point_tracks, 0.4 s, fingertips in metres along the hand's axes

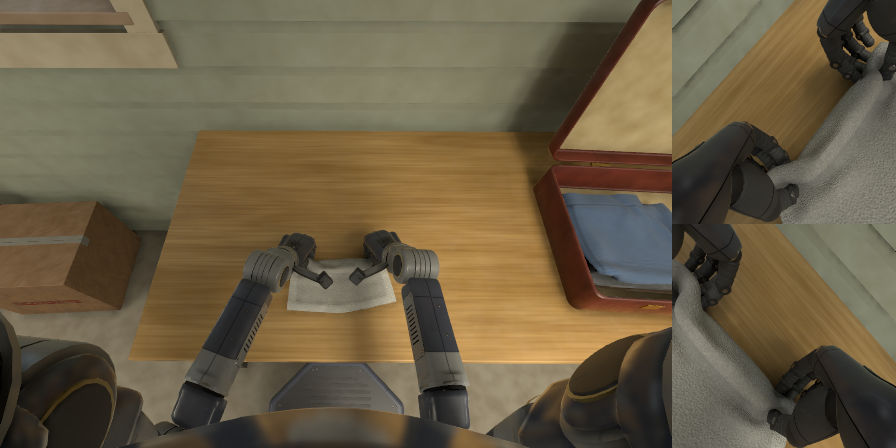R 95 94 803, 0 51 86, -31 -82 48, 15, tips 17 31 124, 21 61 126, 4 61 125, -13 56 122, -28 58 109. L -77 100 799, 0 51 86, -30 82 -48, 13, tips 15 -34 124, 21 -62 125, 3 -62 125, -13 -57 122, -28 -60 109. Base. Head 1 60. Camera 1560, 0 -50 -87
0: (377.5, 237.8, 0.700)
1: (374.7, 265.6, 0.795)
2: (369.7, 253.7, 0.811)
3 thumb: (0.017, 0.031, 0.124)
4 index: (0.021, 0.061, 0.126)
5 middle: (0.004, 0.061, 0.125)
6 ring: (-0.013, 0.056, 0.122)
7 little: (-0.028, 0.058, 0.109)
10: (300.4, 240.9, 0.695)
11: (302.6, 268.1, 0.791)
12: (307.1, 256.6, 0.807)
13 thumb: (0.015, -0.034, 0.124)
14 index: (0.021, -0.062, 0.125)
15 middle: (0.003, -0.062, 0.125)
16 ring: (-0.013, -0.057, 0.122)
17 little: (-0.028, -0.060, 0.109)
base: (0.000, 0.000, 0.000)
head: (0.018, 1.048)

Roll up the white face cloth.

0: (378.2, 237.7, 0.693)
1: (375.1, 265.4, 0.789)
2: (370.4, 254.2, 0.804)
3 thumb: (0.015, 0.032, 0.124)
4 index: (0.021, 0.059, 0.124)
5 middle: (0.004, 0.060, 0.124)
6 ring: (-0.013, 0.057, 0.122)
7 little: (-0.028, 0.060, 0.109)
10: (300.6, 238.1, 0.692)
11: (302.5, 266.4, 0.787)
12: (307.5, 253.7, 0.805)
13 thumb: (0.014, -0.031, 0.125)
14 index: (0.021, -0.063, 0.125)
15 middle: (0.004, -0.062, 0.125)
16 ring: (-0.013, -0.063, 0.122)
17 little: (-0.028, -0.065, 0.109)
head: (0.020, 1.046)
